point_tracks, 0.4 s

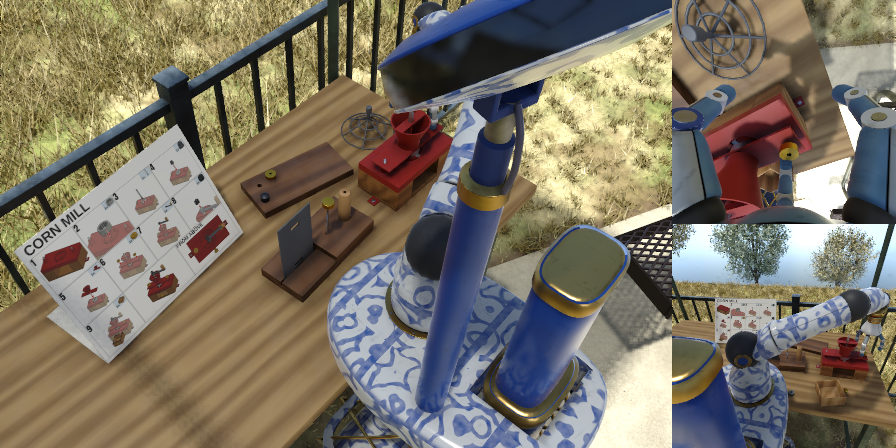R 210 -294 1672, 1 63 77, 98 15 -14, 121, tips 0 -67 147, 58 33 147, -61 39 145. Base. Camera 1233, 0 -64 -77
0: (423.1, 66.3, 1.579)
1: (390.8, 101.9, 1.682)
2: (447.0, 108.9, 1.662)
3: (0.000, -0.067, 0.147)
4: (0.058, 0.033, 0.147)
5: (-0.061, 0.039, 0.145)
base: (0.000, 0.000, 0.000)

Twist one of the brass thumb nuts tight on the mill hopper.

0: (417.5, 61.1, 1.592)
1: (386.9, 96.7, 1.695)
2: (440.3, 103.6, 1.676)
5: (-0.056, 0.029, 0.147)
